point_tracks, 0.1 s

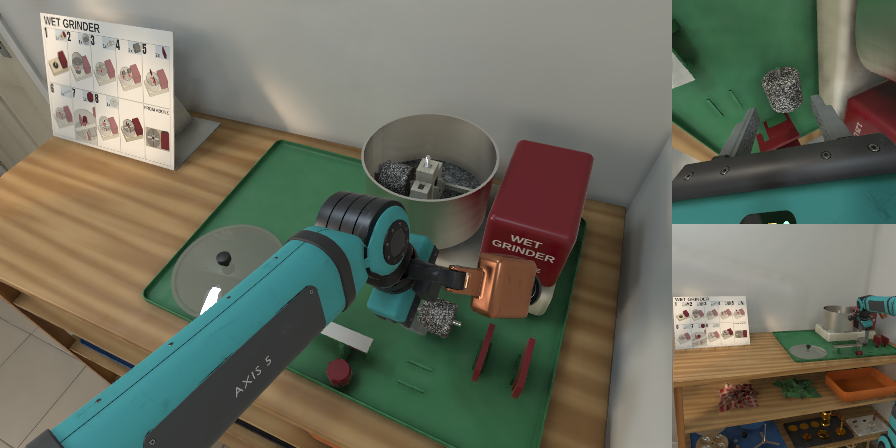R 133 115 650, 47 47 75, 41 -87 29, 66. Base. Camera 667, -10 -65 -75
0: (396.1, 269.8, 0.560)
1: (415.7, 329.9, 0.637)
2: (436.2, 275.5, 0.662)
base: (0.000, 0.000, 0.000)

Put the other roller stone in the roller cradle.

0: (398.9, 273.3, 0.569)
1: (417.9, 332.1, 0.646)
2: (438.0, 278.3, 0.672)
